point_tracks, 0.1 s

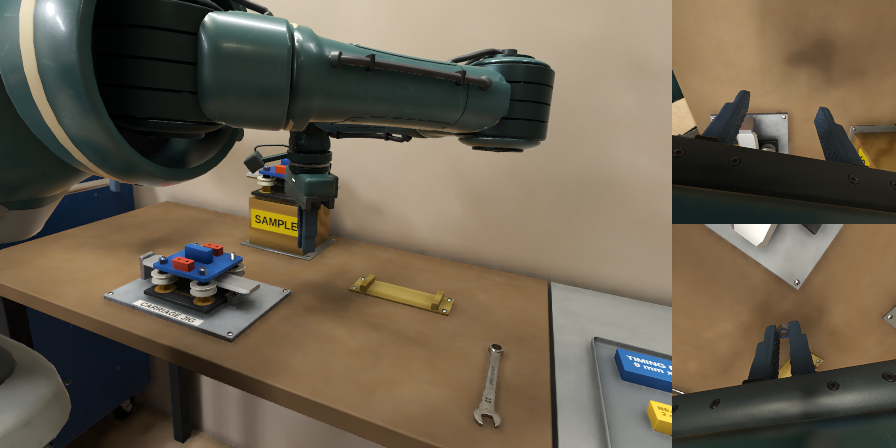R -49 31 715, -6 95 32, -38 -31 87, 12. L -387 -81 842, -6 95 32, 63 -21 75, 70. Base. Camera 365, 6 -95 -32
0: (308.0, 169.9, 0.677)
1: (308.5, 245.3, 0.701)
2: (302.3, 238.4, 0.729)
10: (129.4, 117.7, 0.804)
11: (157.0, 178.0, 0.876)
12: (111.4, 184.5, 0.809)
base: (0.000, 0.000, 0.000)

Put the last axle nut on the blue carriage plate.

0: (273.2, 163.6, 0.678)
1: (273.8, 237.8, 0.707)
2: (271.0, 233.6, 0.725)
10: (129.4, 117.6, 0.804)
11: (157.0, 177.9, 0.876)
12: (111.4, 184.4, 0.808)
